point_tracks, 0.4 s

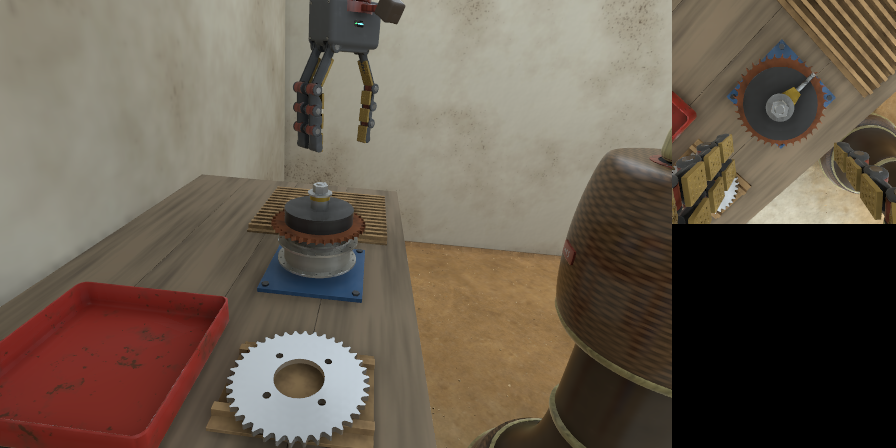R 4 -131 572, -6 91 40, 74 -23 64, 97. Camera 356, 6 -91 -40
0: (342.9, 47.7, 0.524)
1: (307.1, 139.1, 0.535)
2: (364.4, 132.4, 0.609)

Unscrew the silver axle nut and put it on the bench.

0: (324.4, 82.0, 0.560)
1: (299.8, 163.5, 0.592)
2: (341.9, 160.5, 0.623)
